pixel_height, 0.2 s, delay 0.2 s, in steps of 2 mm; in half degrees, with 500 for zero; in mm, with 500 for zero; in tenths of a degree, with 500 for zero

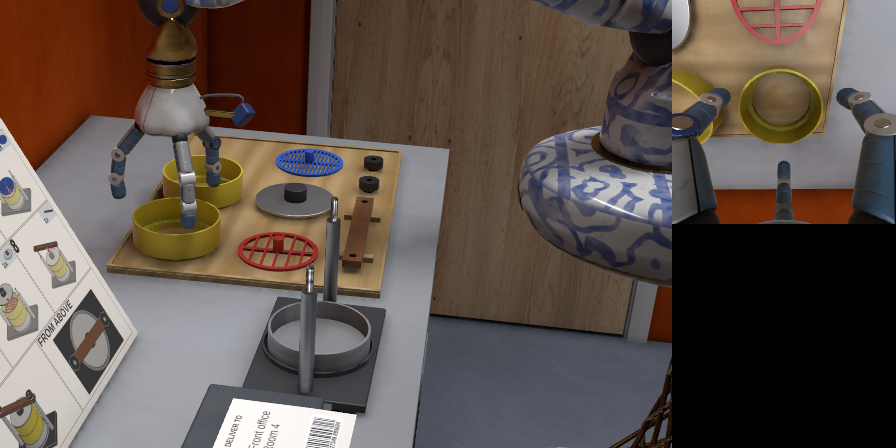R -179 579 1257, 0 100 0, -62 0 -79, 125, tips 0 -71 147, 61 35 147, -61 35 147. Base. Camera 1459, 2 44 90, 100 -5 0

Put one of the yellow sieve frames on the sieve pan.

R174204432500500500499i500500500m500500500 B500500500
